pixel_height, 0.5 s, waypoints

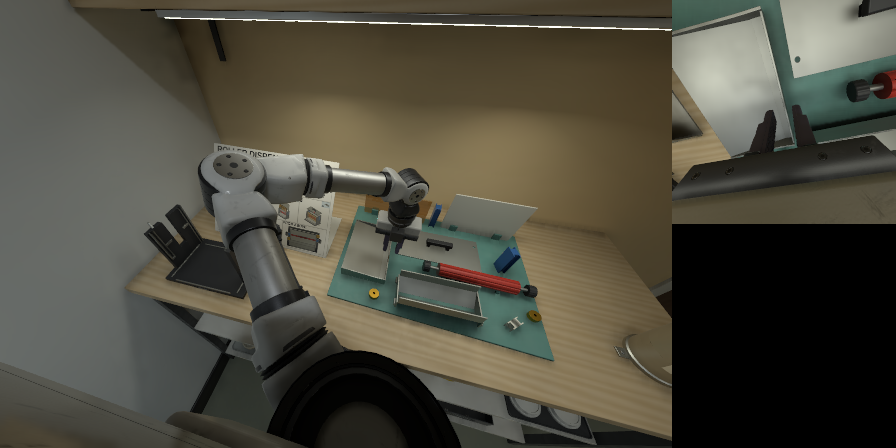R 165 530 412, -1 100 0, 96 1 -28, 24. Base. Head 14 46. Camera 603, 0 72 69, 100 0 0

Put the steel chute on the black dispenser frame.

R387257025500500500500 B500500500
